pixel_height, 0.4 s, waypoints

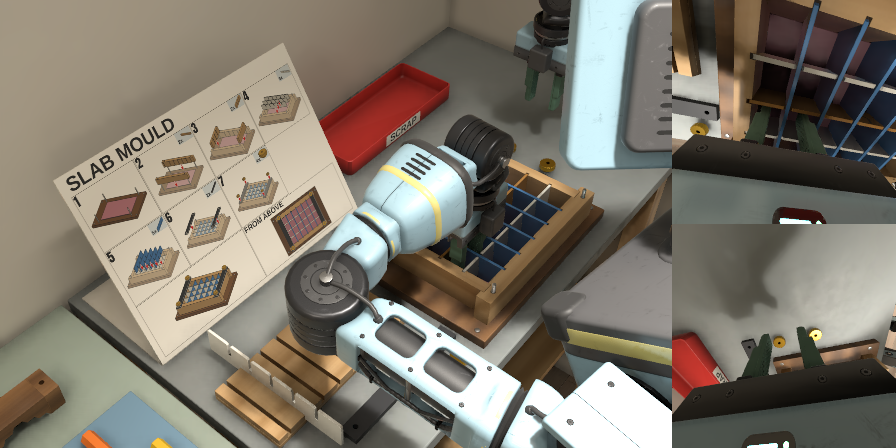R 336 873 1193, 0 100 -1, 76 0 -65, 36. L 173 922 866, 1 100 0, 65 0 76, 36. Base. Camera 971, -2 70 71, 100 2 0

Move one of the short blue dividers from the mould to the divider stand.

R542096099 L466255050500500500464 B500500500
